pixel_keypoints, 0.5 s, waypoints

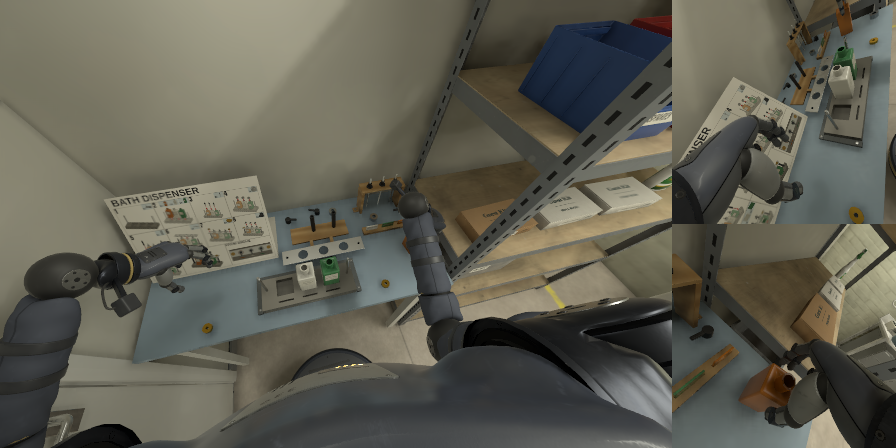R 283 22 752, 0 57 82, 92 -33 23, 65, tips 15 7 125, 24 87 126, 6 87 126, -10 40 66, -21 39 59. L -351 125 551, 0 57 82, -52 70 -49, 62, tips 15 -8 125, 24 -85 125, 6 -85 125, -10 -40 66, -21 -39 60. Base. Camera 739, 0 -58 -82

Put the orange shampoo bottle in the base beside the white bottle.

R594478513570519510593504513t500501500i500499500m500498500r500500500l500500500 L327540500342597496372553503t500500500i500499500m500500500r500500499l500500500
